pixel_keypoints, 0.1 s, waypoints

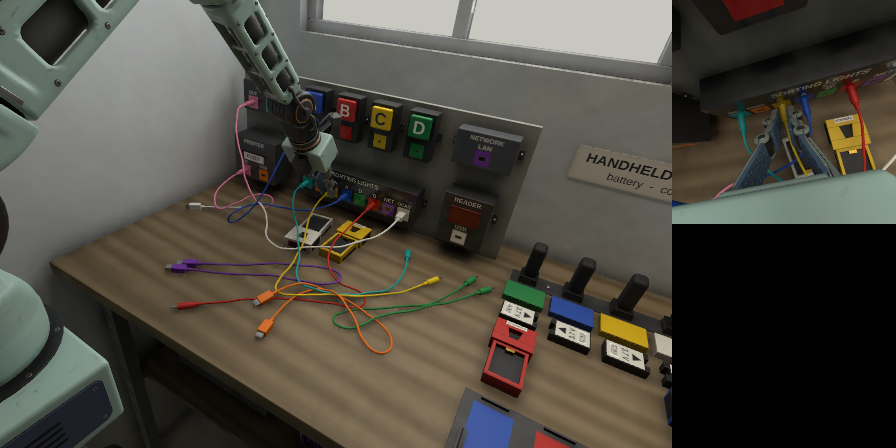R -21 -87 960, 22 47 86, 86 32 -39, 11. Base. Camera 1307, 8 -85 -52

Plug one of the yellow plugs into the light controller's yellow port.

R480397510490439508497442513 B500500500
